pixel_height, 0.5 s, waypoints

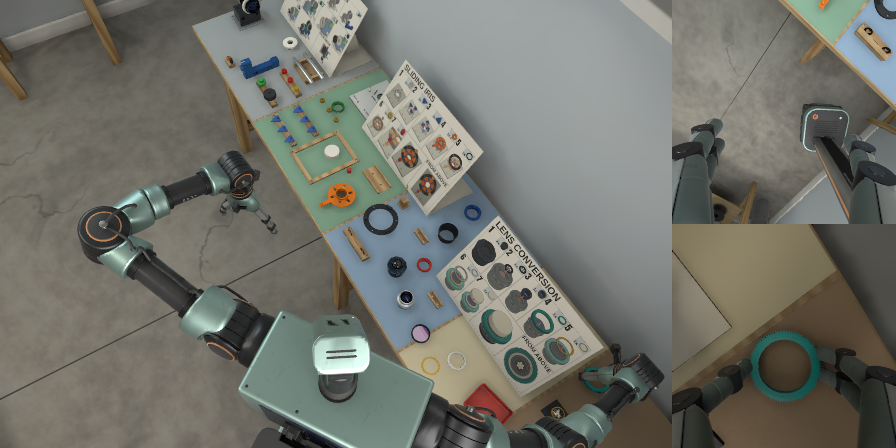R 762 1519 308, 1 99 13, 100 0 -5, 65, tips 0 -41 142, 12 40 143, -12 41 141. L -217 1261 678, 0 100 0, 90 0 -43, 126, tips 0 75 145, 12 -74 147, -12 -74 147. Base. Camera 1535, 1 88 47, 100 -1 0

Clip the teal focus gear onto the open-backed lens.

R601378046501500501485t500527492i500479497m500479495 L248218274 B500500500
